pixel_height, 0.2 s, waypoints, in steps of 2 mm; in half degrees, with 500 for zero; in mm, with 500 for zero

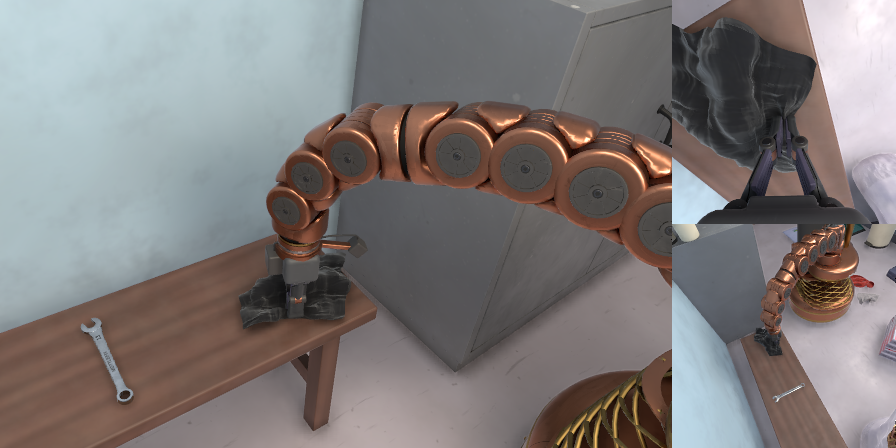R -7 683 637, 0 100 0, 26 0 -97, 3. Camera 1023, 6 62 78, 100 -9 0

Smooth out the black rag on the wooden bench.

R293304170500500500501
